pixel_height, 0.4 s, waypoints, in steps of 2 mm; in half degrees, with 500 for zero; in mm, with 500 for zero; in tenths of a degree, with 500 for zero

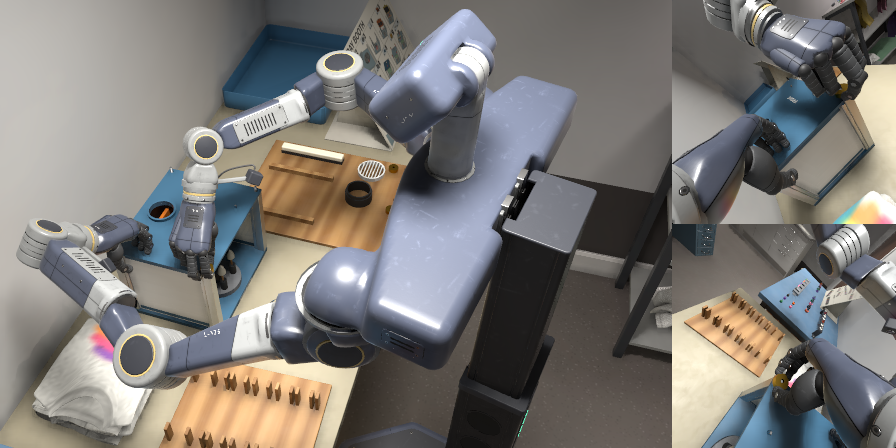R -249 1043 891, 0 100 0, -17 0 -99, 15, tips 16 32 123, 24 61 124, 5 62 124, -10 40 63, -21 39 57. L -391 1049 921, 11 97 19, -53 22 -82, 34, tips 15 -22 124, 21 -71 125, 4 -71 125, -12 -72 121, -27 -73 109. Base. Camera 2055, 0 72 69, 100 0 0

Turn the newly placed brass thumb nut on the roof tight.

R206266506500541500485t505539480i496480492m500479490r500500495l501501497 L136260499498500500501t500500500i500500501m499500501r500500500l500500500 B500500500
